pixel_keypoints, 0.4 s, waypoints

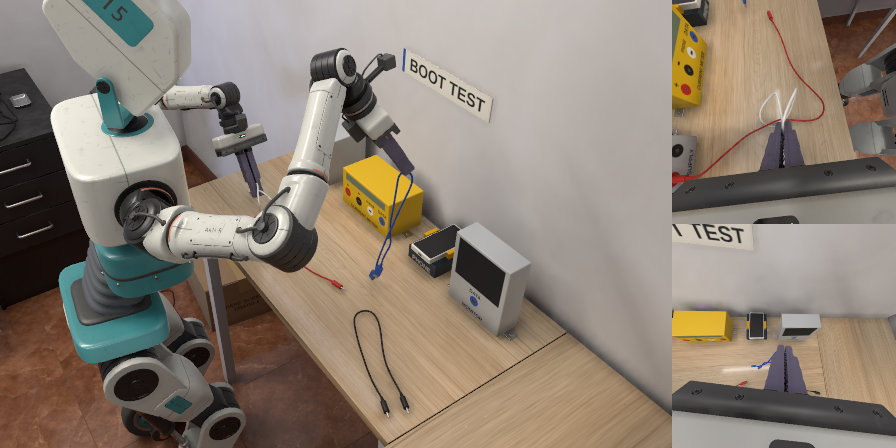R 131 -110 1270, 52 56 64, 38 52 -76, 2. L -206 -84 1752, 29 92 25, -81 37 -45, 3. Base. Camera 1109, 0 -77 -63

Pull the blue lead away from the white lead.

R564415497593476489597481491 L414408497418477501434467507 B500500500
